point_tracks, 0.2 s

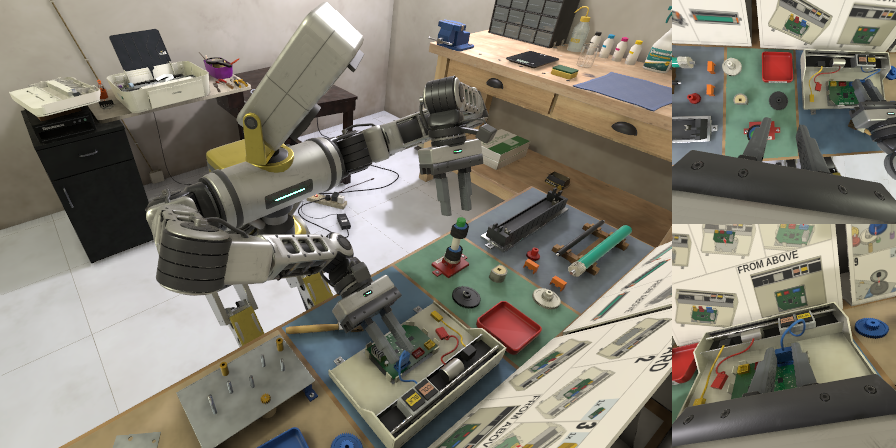R 107 215 699, 54 77 -32, -80 36 -47, 23. L 232 -33 797, 17 96 21, -92 23 -31, 36. Base. Camera 1503, 1 -78 -62
0: (358.4, 291.3, 0.738)
1: (407.2, 343.6, 0.709)
2: (388.8, 356.4, 0.689)
10: (448.0, 143.5, 0.772)
11: (443.0, 209.0, 0.788)
12: (467.0, 202.6, 0.806)
base: (0.000, 0.000, 0.000)

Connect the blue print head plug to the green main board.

0: (358.2, 294.3, 0.742)
1: (401.9, 349.7, 0.708)
2: (393.3, 355.7, 0.699)
